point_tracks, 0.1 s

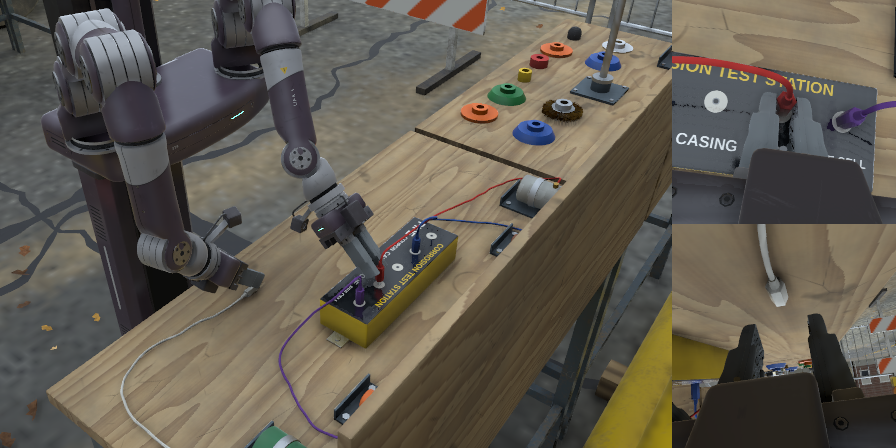R -160 90 1235, 44 24 87, -78 -37 50, 37. L 65 74 1184, 56 82 8, -61 48 -63, 13. Base. Camera 863, 0 -80 -60
0: (205.2, 260.3, 1.131)
1: (257.4, 279.6, 1.221)
2: (234.4, 266.5, 1.249)
10: (333.6, 208.4, 1.174)
11: (367.4, 271.0, 1.173)
12: (378.6, 260.9, 1.194)
base: (0.000, 0.000, 0.000)

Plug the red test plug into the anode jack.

0: (205.4, 260.3, 1.131)
1: (257.5, 279.7, 1.221)
2: (234.6, 266.5, 1.249)
10: (333.6, 208.8, 1.175)
11: (369.6, 269.3, 1.179)
12: (376.2, 263.3, 1.192)
